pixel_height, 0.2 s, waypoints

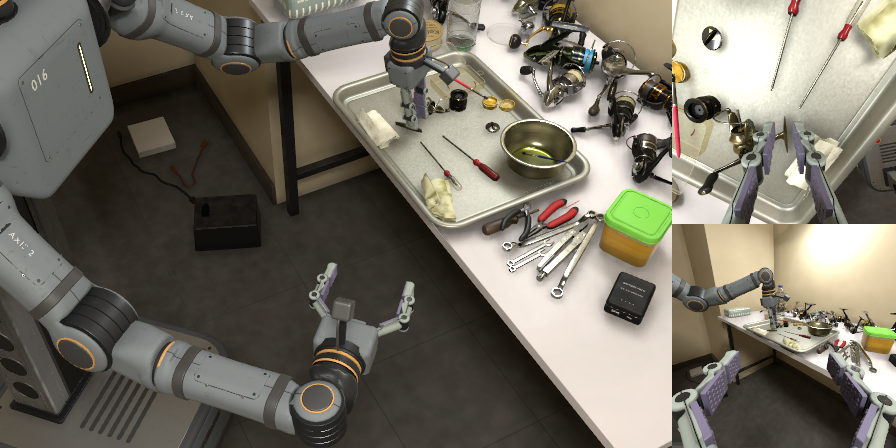R 42 887 732, 31 1 95, 95 1 -31, 100. L 147 987 1222, 16 99 4, -58 13 -80, 22. Camera 1037, -1 73 69, 100 1 0

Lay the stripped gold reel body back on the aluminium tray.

R370278150 L415092102500500500500
